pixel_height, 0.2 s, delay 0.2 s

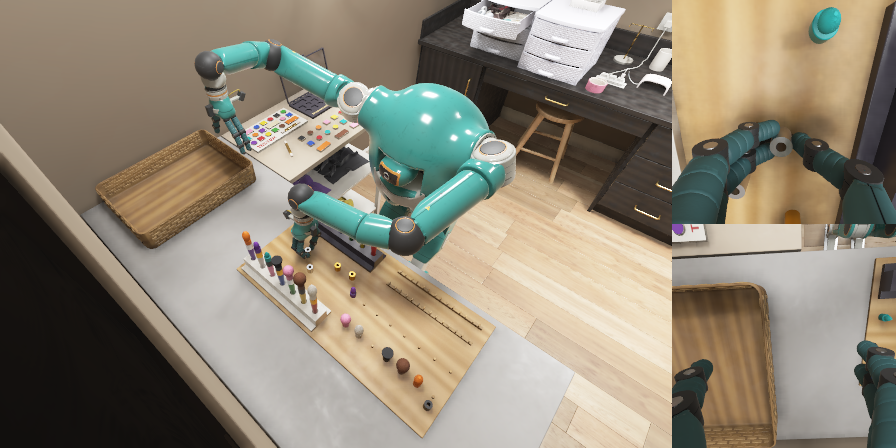R -348 690 942, 0 100 0, 74 0 -67, 126, tips 0 -75 146, 12 74 147, -12 74 147. L -110 927 679, 0 100 -1, 67 1 74, 11, tips 0 15 146, 12 -12 147, -12 -14 147. Base. Camera 955, -2 76 64, 100 2 0

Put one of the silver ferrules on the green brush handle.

R230137266i500500500m500500500 L307247035500500500489t500492497i500505498m500505498
